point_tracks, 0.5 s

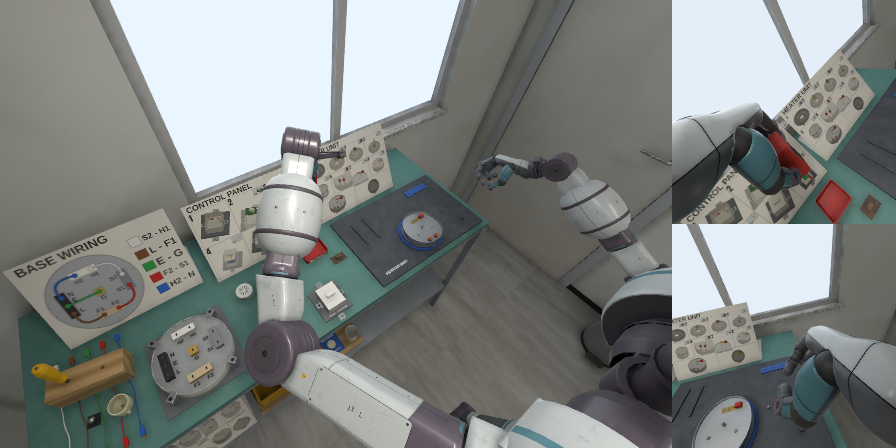R 545 -161 1185, -66 55 51, -16 -77 62, 6, tips 24 40 133, 27 77 135, 9 55 93. L -89 -134 972, -2 62 78, 21 77 -60, 35, tips 30 -29 154, 29 -86 155, 6 -82 153. Base. Camera 1034, 3 -63 -78
0: (508.5, 160.2, 1.124)
1: (480.1, 183.1, 1.177)
2: (477.1, 178.4, 1.193)
3: (0.024, 0.040, 0.133)
4: (0.027, 0.077, 0.135)
5: (0.009, 0.055, 0.093)
10: (304.0, 149.0, 0.878)
11: (307.8, 186.2, 0.955)
12: (305.0, 174.2, 0.989)
13: (0.030, -0.029, 0.154)
14: (0.029, -0.086, 0.155)
15: (0.006, -0.082, 0.153)
base: (0.000, 0.000, 0.000)

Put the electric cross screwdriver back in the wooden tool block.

0: (508.6, 160.4, 1.124)
1: (480.2, 183.3, 1.177)
2: (477.2, 178.6, 1.193)
3: (0.024, 0.039, 0.133)
10: (210.8, 198.1, 0.791)
11: (223.4, 232.8, 0.872)
12: (223.4, 221.8, 0.897)
13: (0.031, -0.056, 0.146)
14: (0.029, -0.065, 0.149)
15: (0.006, -0.076, 0.151)
